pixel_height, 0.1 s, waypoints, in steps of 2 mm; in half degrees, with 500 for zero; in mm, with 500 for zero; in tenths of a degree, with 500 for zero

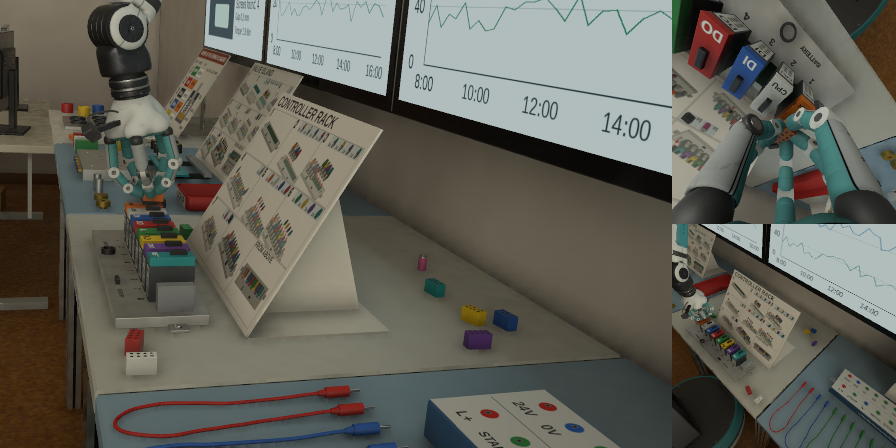R -273 278 1268, 21 97 11, -14 -8 99, 16, tips 0 -11 146, 17 -6 144, 10 14 144, -9 18 145, -13 -8 143. Base. Camera 1160, 2 24 97, 100 -9 0

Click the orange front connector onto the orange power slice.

R150190438500500500486t501518488i480508487m492478486r508475485l511513491 B500500500
